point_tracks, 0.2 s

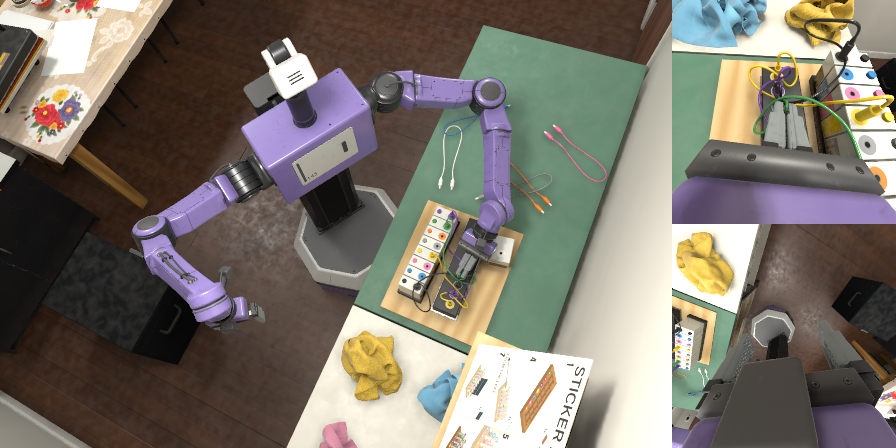R -236 241 1343, 17 36 92, -97 22 9, 94. L 374 141 1593, -37 84 39, -79 -51 35, 6. Base. Camera 2490, -17 -36 -92
0: (223.1, 309.5, 1.233)
1: (262.3, 315.0, 1.338)
2: (218.5, 324.4, 1.348)
10: (480.7, 236.9, 1.546)
11: (457.7, 268.4, 1.598)
12: (465.4, 273.1, 1.588)
base: (0.000, 0.000, 0.000)

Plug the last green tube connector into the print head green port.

0: (223.4, 309.8, 1.233)
1: (262.5, 315.3, 1.338)
2: (218.8, 324.6, 1.348)
10: (480.7, 237.6, 1.550)
11: (458.5, 269.3, 1.601)
12: (464.4, 273.0, 1.594)
